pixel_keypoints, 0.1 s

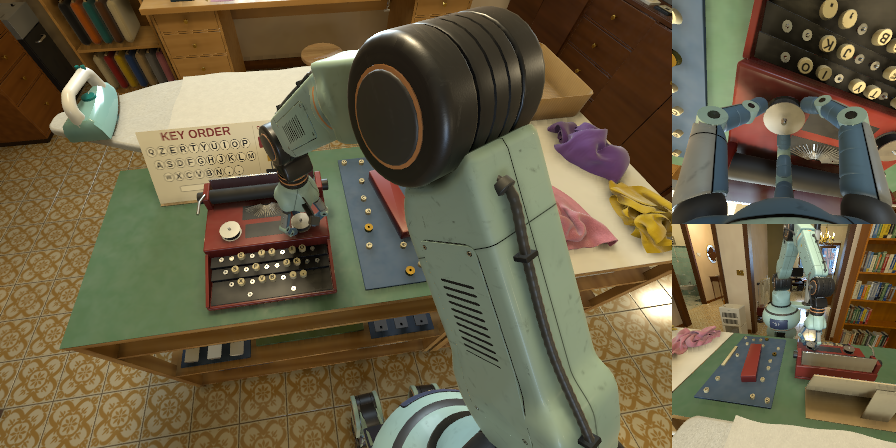R -84 -7 731, 0 56 83, -100 -3 2, 44, tips 0 -30 146, 26 15 146, -27 15 146. Base. Head -8 56. Camera 1515, 0 -56 -83

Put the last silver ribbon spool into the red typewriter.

R459444495479494495449493496t500495500i504502500m496502500 B500500500 E500499
